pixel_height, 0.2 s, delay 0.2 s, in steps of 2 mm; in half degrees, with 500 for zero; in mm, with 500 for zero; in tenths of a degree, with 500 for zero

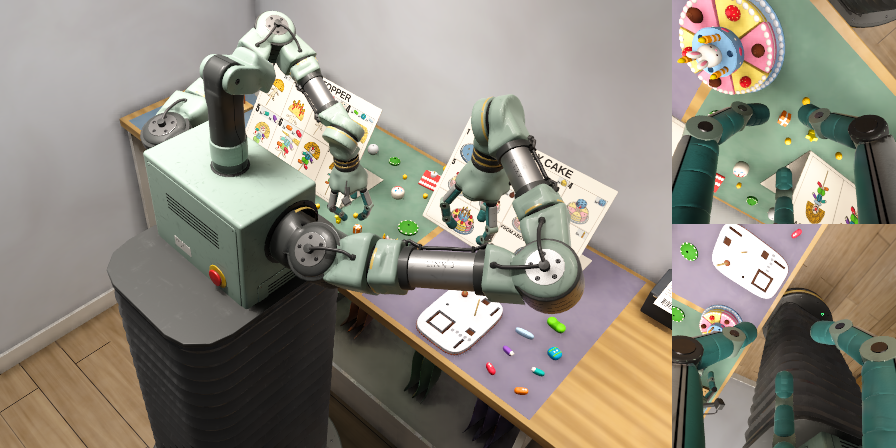R 294 846 911, 0 100 0, -66 0 -75, 53, tips 0 -35 147, 30 17 147, -30 18 146. L 89 1097 1215, 15 99 1, -88 13 -45, 58, tips 0 23 147, 20 -11 147, -56 -33 147. Base. Camera 2018, 3 68 73, 100 -4 0

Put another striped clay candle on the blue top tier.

R471224586500500500499t500500500i500500500m500500500 L306193449493436509500t500500499i500500500m500500500 B500500500
